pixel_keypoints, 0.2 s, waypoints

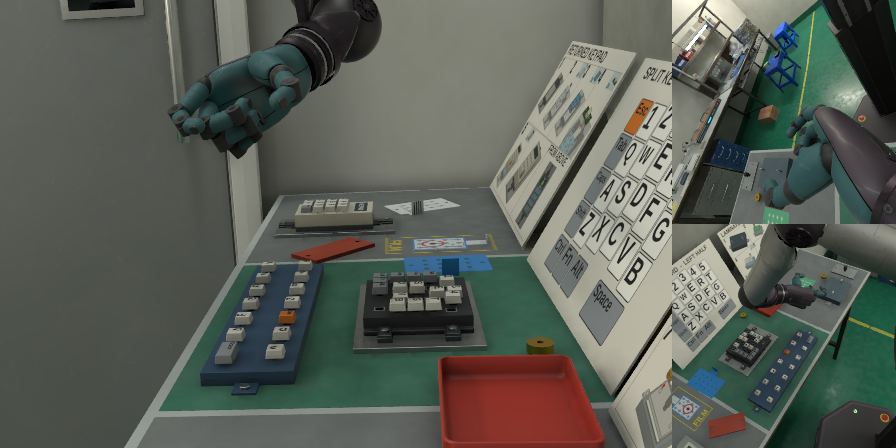R -87 -93 737, 7 47 -88, -95 30 8, 40, tips 15 7 120, 15 82 115, 6 44 75, -10 40 67, -21 39 60. Base. Camera 341, -5 -97 -24

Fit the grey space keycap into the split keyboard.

R401298503424349504383397511t501511487i501490493m500500500r500500500l500500499 B501500500
